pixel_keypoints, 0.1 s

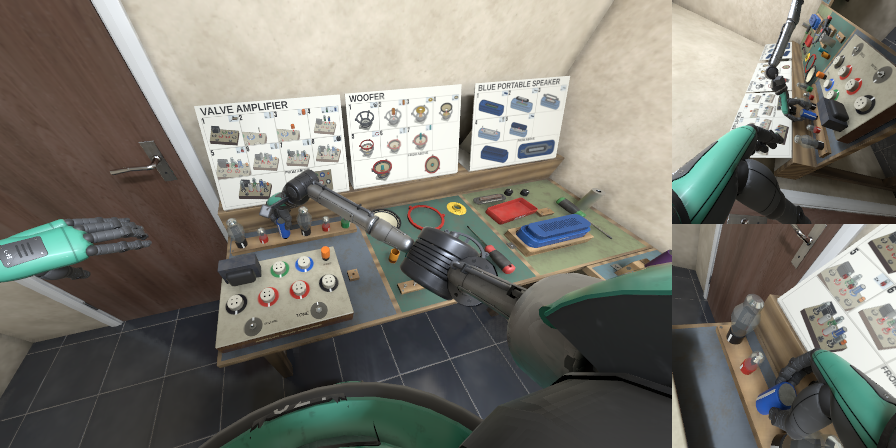R -169 -2 707, -1 68 74, -76 -48 43, 26, tips 15 25 124, 24 67 125, 5 67 125, -10 40 61, -21 40 56. L -429 64 431, -7 19 98, -83 53 -16, 96, tips 15 12 123, 21 -106 124, 4 -106 125, -13 -107 122, -28 -104 102. Base. Head -14 46. Camera 603, 1 -68 -73

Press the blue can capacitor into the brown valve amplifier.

R440451466451500476443492465t502527491i498486496m500486494r500500498l500500498 L201542499 B500500500 E500499
